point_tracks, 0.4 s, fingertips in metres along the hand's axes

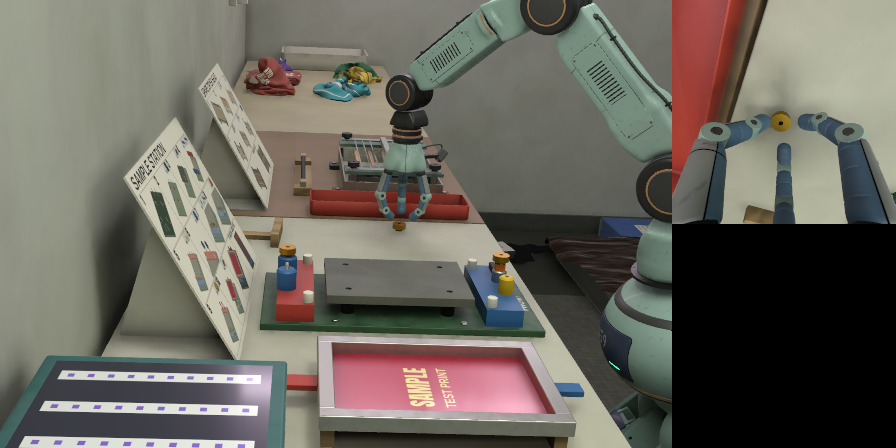R 136 -25 1831, -4 95 29, -5 29 -96, 37, tips 0 -26 146, 23 14 147, -23 13 147. Base. Camera 561, 5 -95 -30
0: (404.3, 154.5, 1.795)
1: (400.2, 207.1, 1.858)
2: (400.9, 214.8, 1.803)
3 thumb: (0.000, -0.026, 0.146)
4 index: (0.023, 0.014, 0.147)
5 middle: (-0.023, 0.013, 0.147)
base: (0.000, 0.000, 0.000)

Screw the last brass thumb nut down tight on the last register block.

0: (401.5, 165.3, 1.805)
1: (397.7, 217.9, 1.863)
2: (398.1, 224.5, 1.818)
3 thumb: (0.000, -0.021, 0.147)
4 index: (0.019, 0.011, 0.147)
5 middle: (-0.019, 0.011, 0.147)
